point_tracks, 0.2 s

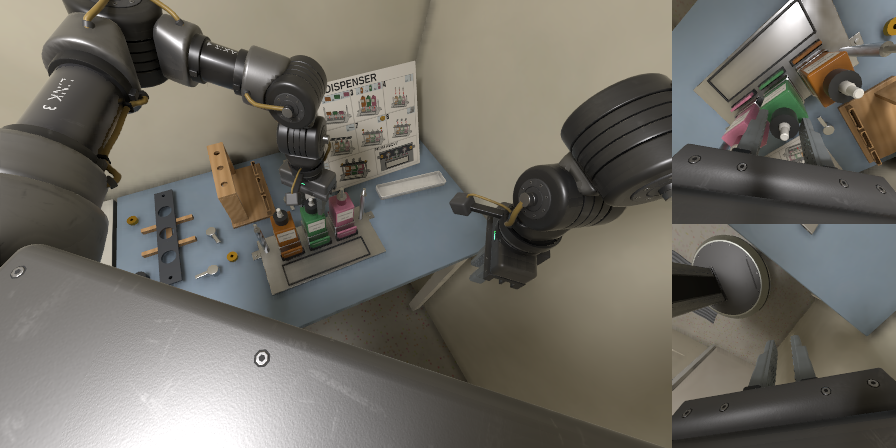R 247 79 472, 0 52 85, 33 -80 50, 20. L -58 -45 652, 0 52 85, -89 -38 24, 42. Base. Camera 678, 0 -53 -85
0: (517.7, 234.7, 0.370)
1: (477.1, 278.9, 0.462)
2: (478.7, 258.6, 0.482)
10: (306.1, 169.5, 0.550)
11: (299.5, 199.5, 0.660)
12: (322.0, 209.0, 0.645)
base: (0.000, 0.000, 0.000)

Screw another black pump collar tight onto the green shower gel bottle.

0: (517.6, 234.6, 0.370)
1: (477.0, 278.8, 0.462)
2: (478.6, 258.5, 0.482)
10: (306.2, 169.5, 0.550)
11: (306.7, 202.5, 0.655)
12: (314.6, 205.9, 0.650)
